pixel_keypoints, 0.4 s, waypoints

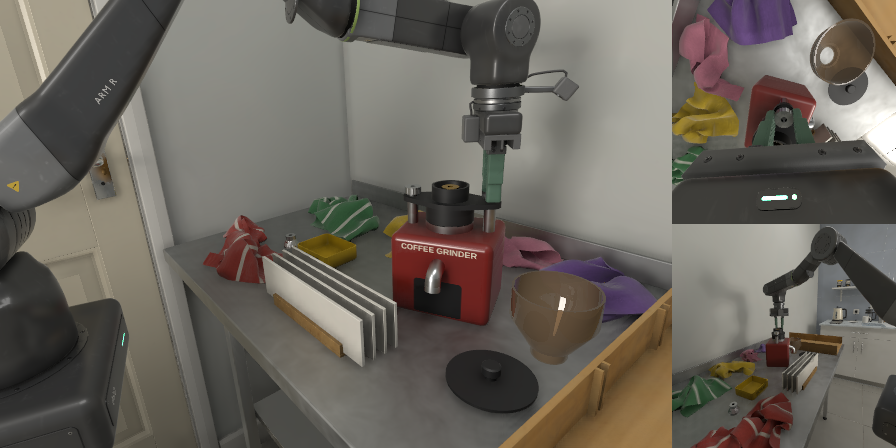R 236 -51 637, 7 93 35, -16 36 -92, 25. Base. Camera 396, -7 -93 -35

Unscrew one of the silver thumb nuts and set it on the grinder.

R658328500642446487664451514 B500500500
